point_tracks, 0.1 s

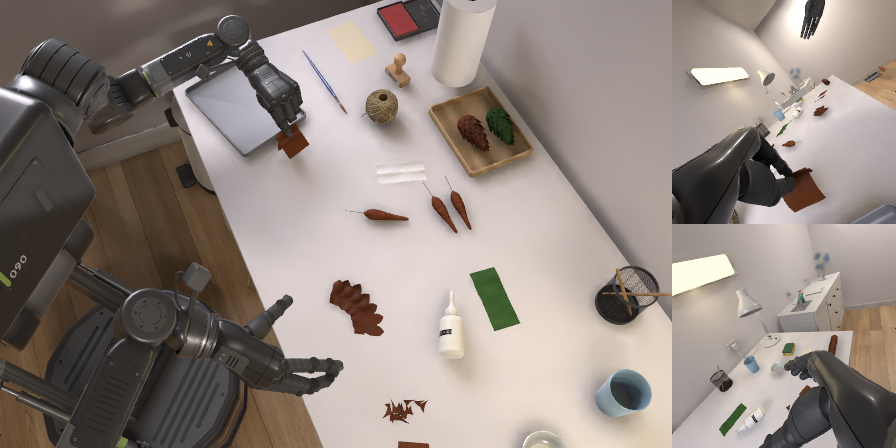R -37 153 875, 68 -16 72, 58 72 -38, 96, tips 15 -12 123, 21 106 124, 4 106 125, -13 107 122, -28 104 102. L -104 -200 1349, 33 77 55, -54 -33 78, 0, tips 15 -38 125, 17 -51 126, 6 -45 63, -10 -43 56, -22 -42 51. Camera 1165, 1 -48 -88
0: (239.7, 361.7, 0.788)
1: (284.9, 301.3, 0.897)
2: (332.1, 367.8, 0.853)
3: (0.015, -0.012, 0.123)
4: (0.021, 0.106, 0.124)
5: (0.004, 0.106, 0.125)
6: (-0.013, 0.107, 0.122)
7: (-0.028, 0.104, 0.102)
10: (264.0, 78.4, 1.283)
11: (283.8, 127.8, 1.357)
12: (288.3, 129.8, 1.341)
13: (0.015, -0.038, 0.125)
14: (0.017, -0.051, 0.126)
15: (0.006, -0.045, 0.063)
16: (-0.010, -0.043, 0.056)
17: (-0.022, -0.042, 0.051)

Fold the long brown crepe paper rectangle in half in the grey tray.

0: (239.6, 361.7, 0.788)
1: (284.8, 301.3, 0.896)
2: (332.0, 367.8, 0.853)
10: (260.1, 80.2, 1.301)
11: (279.8, 128.8, 1.375)
12: (284.3, 130.8, 1.360)
13: (0.017, -0.057, 0.117)
14: (0.020, -0.033, 0.118)
